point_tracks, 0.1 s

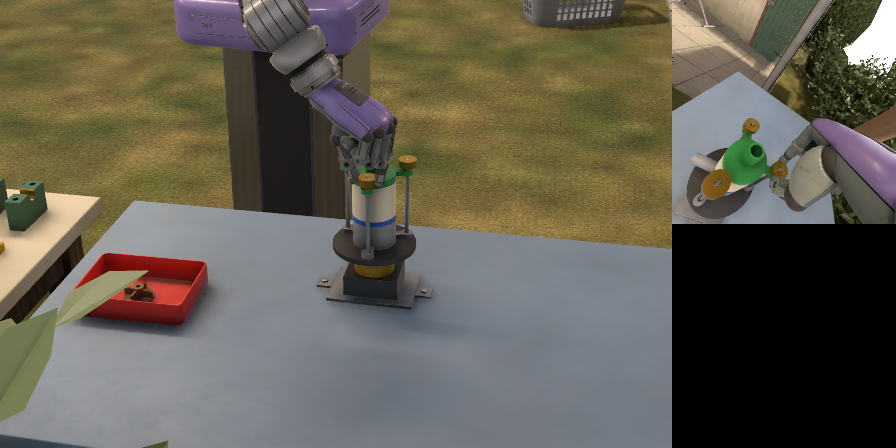R 40 -63 1312, 2 88 47, 93 16 -34, 1, tips 15 32 122, 15 64 122, 7 32 70, -8 28 64, -17 31 56. Base. Camera 1561, -2 -88 -47
0: (365.7, 86.5, 1.255)
1: (358.3, 173.1, 1.316)
2: (373.9, 175.5, 1.309)
3: (0.015, 0.032, 0.122)
4: (0.015, 0.064, 0.122)
5: (0.007, 0.032, 0.070)
6: (-0.008, 0.028, 0.064)
7: (-0.017, 0.031, 0.056)
base: (0.000, 0.000, 0.000)

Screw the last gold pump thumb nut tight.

0: (365.1, 85.8, 1.256)
1: (357.2, 172.9, 1.315)
2: (374.1, 174.5, 1.310)
3: (0.015, 0.031, 0.122)
4: (0.015, 0.065, 0.122)
